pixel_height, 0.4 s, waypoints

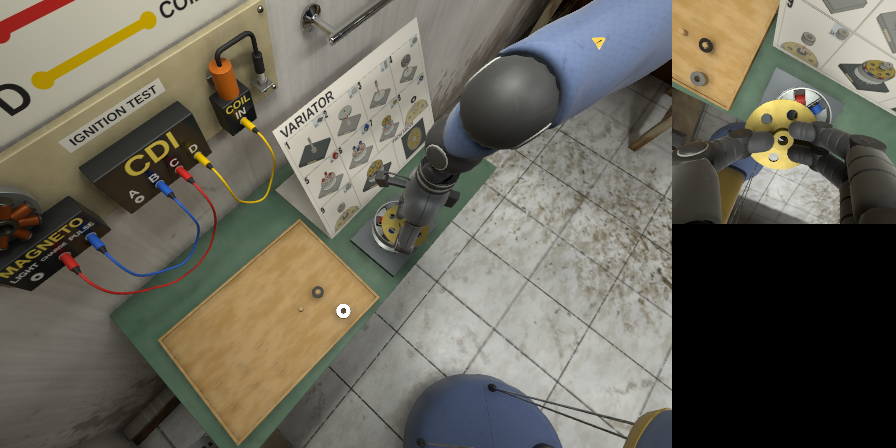R 162 616 263, -2 100 0, 31 1 95, 15, tips 0 -23 158, 15 14 160, -15 15 160. Base. Camera 750, 3 92 39, 100 -4 0

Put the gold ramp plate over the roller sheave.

R431221122500504499485t500507497i500492495m500492495 B500500500
